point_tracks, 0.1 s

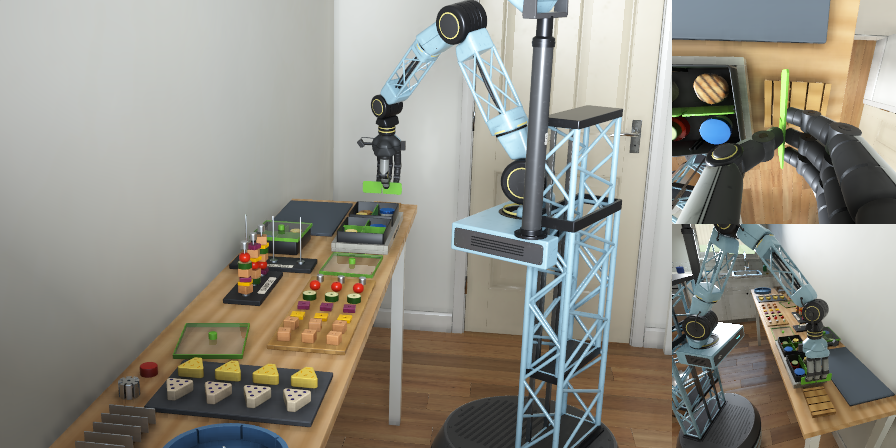R 178 -149 3065, 2 91 41, 24 -40 88, 0, tips 0 -11 174, 30 8 177, 0 8 177, -30 8 177. Base. Camera 1688, 0 -96 -27
0: (385.9, 148.0, 3.015)
1: (385.3, 181.5, 3.056)
2: (386.4, 179.5, 3.073)
3: (0.000, -0.011, 0.174)
4: (0.030, 0.008, 0.177)
5: (0.000, 0.008, 0.177)
6: (-0.030, 0.008, 0.177)
base: (0.000, 0.000, 0.000)

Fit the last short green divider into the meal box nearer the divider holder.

0: (382.2, 149.9, 2.956)
1: (381.9, 184.1, 2.997)
2: (382.9, 182.0, 3.014)
3: (0.000, 0.020, 0.155)
4: (0.030, -0.009, 0.169)
5: (0.000, -0.009, 0.169)
6: (-0.030, -0.008, 0.169)
